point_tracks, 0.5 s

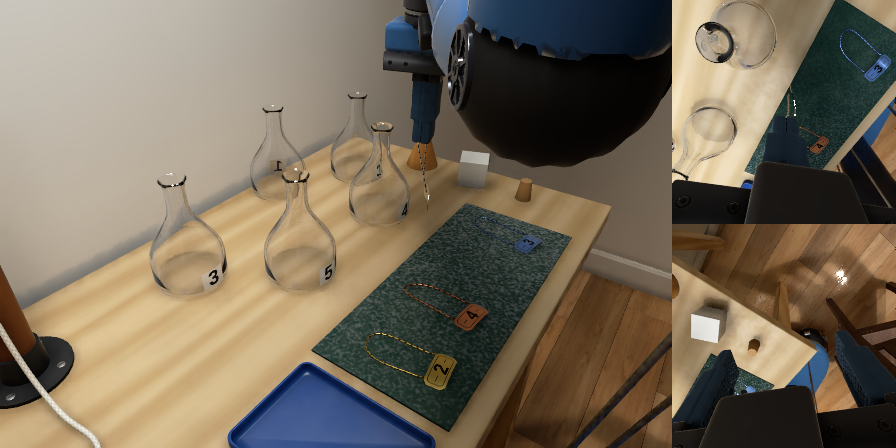R 360 -238 761, 1 84 54, 99 -8 11, 94. L 105 -113 593, 1 83 55, 93 19 -31, 0. Camera 397, -1 -84 -54
0: (589.8, -17.2, 0.696)
1: (533.6, 70.5, 0.755)
2: (603.1, 67.0, 0.767)
10: (432.7, 23.3, 0.527)
11: (431.0, 130.0, 0.590)
12: (414.6, 127.8, 0.596)

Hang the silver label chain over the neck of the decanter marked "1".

0: (589.5, -17.1, 0.696)
1: (533.4, 70.5, 0.755)
2: (602.9, 67.1, 0.767)
10: (359.9, -6.4, 0.531)
11: (366.5, 102.0, 0.596)
12: (349.9, 102.3, 0.596)
